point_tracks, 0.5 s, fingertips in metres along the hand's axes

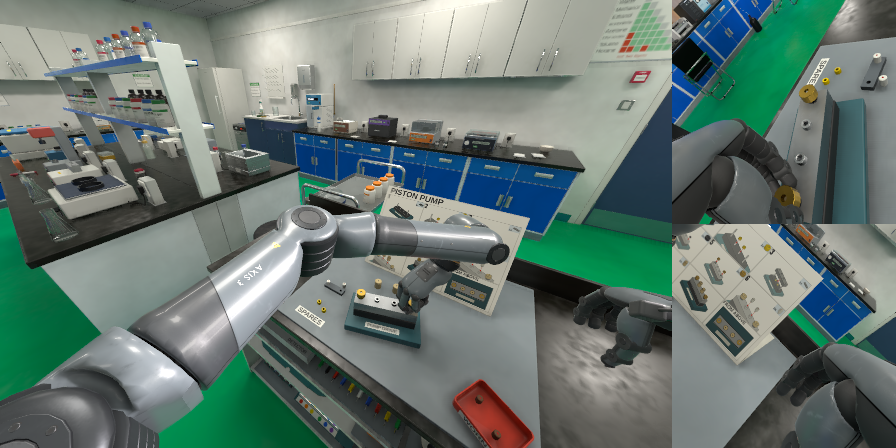R 444 192 378, 0 85 52, 40 -48 78, 57, tips 17 10 124, 27 83 125, 6 84 125, -16 84 121. L 199 204 581, 11 82 56, 91 -31 29, 15, tips 16 -30 124, 25 -62 125, 6 -61 124, -13 -40 63. Base. Camera 585, 0 -85 -52
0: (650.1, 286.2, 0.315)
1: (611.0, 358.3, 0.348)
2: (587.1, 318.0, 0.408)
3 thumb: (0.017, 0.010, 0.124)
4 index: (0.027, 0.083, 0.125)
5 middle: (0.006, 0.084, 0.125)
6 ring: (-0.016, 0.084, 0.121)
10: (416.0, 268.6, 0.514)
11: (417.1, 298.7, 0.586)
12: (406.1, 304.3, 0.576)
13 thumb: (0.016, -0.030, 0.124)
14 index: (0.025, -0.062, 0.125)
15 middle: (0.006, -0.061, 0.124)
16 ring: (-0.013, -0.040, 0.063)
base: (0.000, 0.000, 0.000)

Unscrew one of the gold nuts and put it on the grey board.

0: (650.0, 286.1, 0.315)
1: (610.9, 358.2, 0.347)
2: (587.0, 317.9, 0.408)
4 index: (0.027, 0.084, 0.125)
5 middle: (0.006, 0.083, 0.125)
10: (421.1, 271.3, 0.505)
11: (411.7, 298.7, 0.586)
12: (412.3, 305.5, 0.571)
13 thumb: (0.019, -0.052, 0.117)
14 index: (0.024, -0.052, 0.121)
15 middle: (0.006, -0.052, 0.120)
16 ring: (-0.013, -0.041, 0.057)
base: (0.000, 0.000, 0.001)
